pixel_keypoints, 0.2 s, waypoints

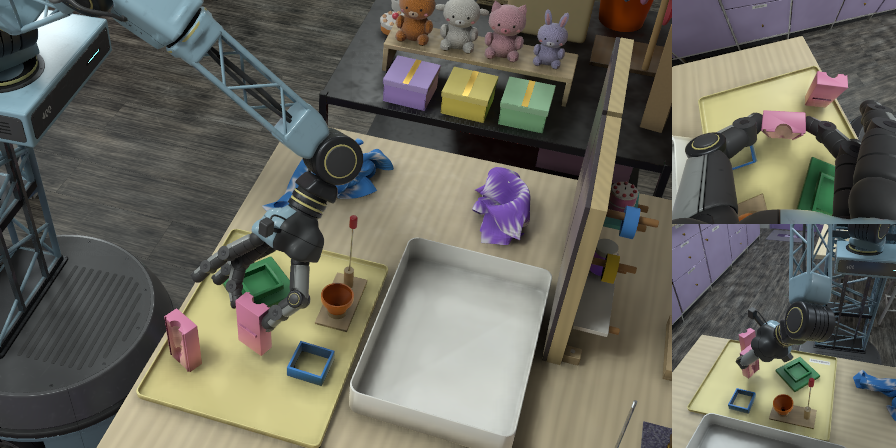R -133 135 1495, -46 88 11, -77 -45 45, 48, tips 0 -37 176, 30 105 171, 0 34 178, -30 105 171. Base. Camera 2029, 2 -73 -69

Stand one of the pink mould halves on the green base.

R439489520434600520405585509t500515497i500494504m500477494r500494504 B499500500
